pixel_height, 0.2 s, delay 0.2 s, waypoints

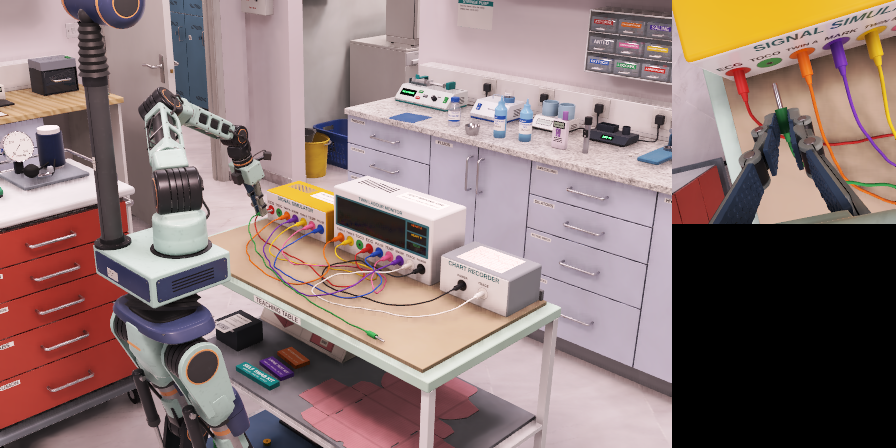R -250 944 2553, 24 94 23, 68 1 -73, 12. Base. Camera 1036, 0 36 93, 100 0 0

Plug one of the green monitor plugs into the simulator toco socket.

R265212073501500500488 B500500500
